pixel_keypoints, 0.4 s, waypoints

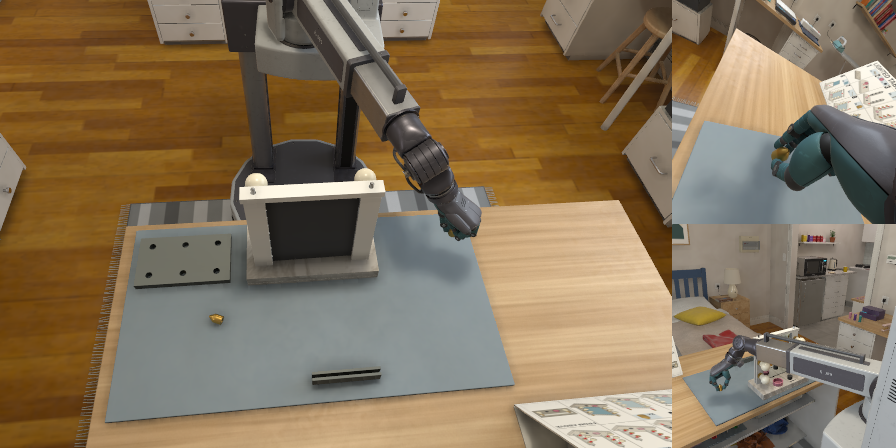R 269 14 1056, -7 54 84, 93 34 -14, 13, tips 15 33 121, 24 61 122, 6 61 123, -8 28 64, -17 31 56. Base. Camera 973, 5 -56 -83

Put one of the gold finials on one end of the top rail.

R615433404594479417602488415t502513496i499494498m500493497r500501498l500500501 B500500500
